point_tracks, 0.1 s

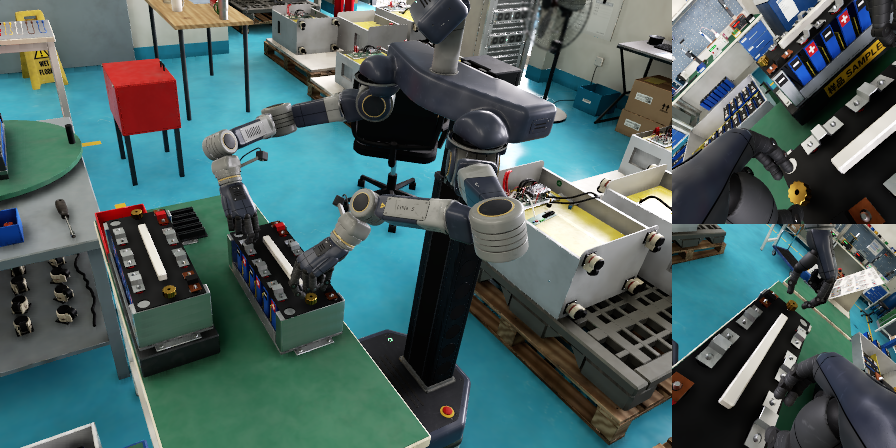R -230 27 1393, -4 83 55, 50 50 -71, 29, tips 15 24 125, 23 68 125, 6 69 125, -10 40 66, -22 39 60. L -55 146 1225, -8 84 54, 93 -14 35, 35, tips 15 -22 124, 24 -72 125, 6 -72 125, -10 -41 65, -22 -39 59. Base. Camera 962, 6 -83 -55
0: (243.6, 193.4, 1.327)
1: (242.6, 228.6, 1.411)
2: (249.8, 238.3, 1.376)
3: (0.015, 0.024, 0.125)
4: (0.023, 0.068, 0.125)
5: (0.006, 0.069, 0.125)
6: (-0.010, 0.040, 0.066)
7: (-0.022, 0.039, 0.060)
10: (313.9, 244.0, 1.161)
11: (322.2, 285.0, 1.235)
12: (299.4, 289.4, 1.215)
13: (0.015, -0.022, 0.124)
14: (0.024, -0.072, 0.125)
15: (0.006, -0.072, 0.125)
16: (-0.010, -0.041, 0.065)
17: (-0.022, -0.039, 0.059)
base: (0.000, 0.000, 0.000)

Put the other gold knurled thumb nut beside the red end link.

0: (243.5, 190.1, 1.322)
1: (242.5, 225.6, 1.406)
2: (249.7, 235.3, 1.371)
5: (0.007, 0.069, 0.125)
7: (-0.021, 0.039, 0.060)
10: (314.2, 240.4, 1.156)
11: (322.5, 281.8, 1.230)
12: (299.5, 286.2, 1.210)
16: (-0.010, -0.041, 0.066)
17: (-0.021, -0.040, 0.059)
